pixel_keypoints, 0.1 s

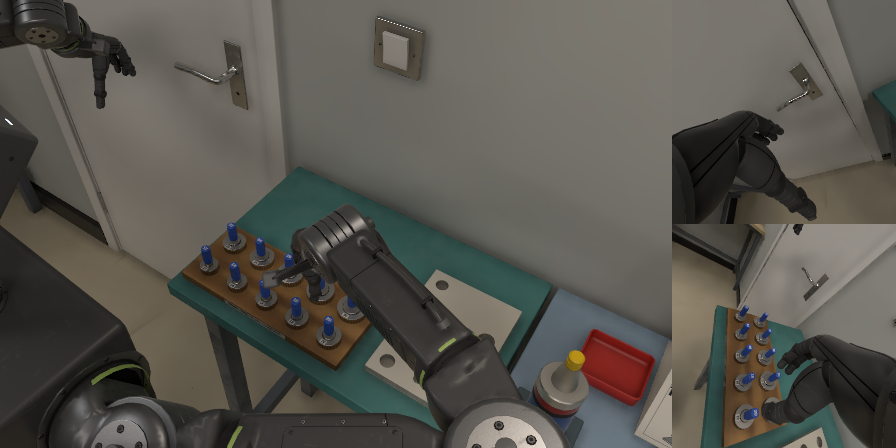R -38 76 859, -1 69 73, -27 -70 66, 45, tips 13 10 105, 20 68 106, 6 69 105, -8 34 55, -18 33 50. L -371 -232 1028, 0 70 72, -25 69 -68, 81, tips 13 10 103, 18 -89 104, 3 -90 105, -11 -90 102, -24 -88 86. Base. Camera 846, 0 -69 -72

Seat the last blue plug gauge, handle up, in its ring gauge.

done
